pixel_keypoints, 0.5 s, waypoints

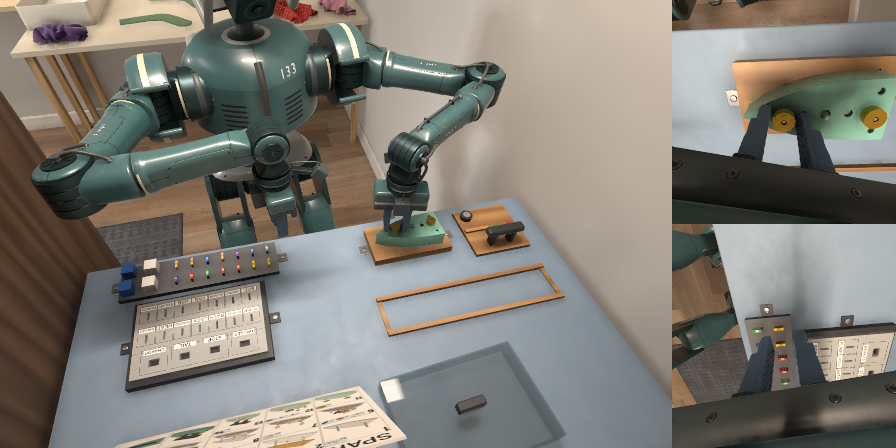R -112 3 793, -1 66 75, 35 70 -62, 23. L 136 4 898, 0 67 74, 100 3 -2, 29. Base. Camera 743, 0 -67 -74

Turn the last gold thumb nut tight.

R438435500 L564443499562490516553511482 B500500500
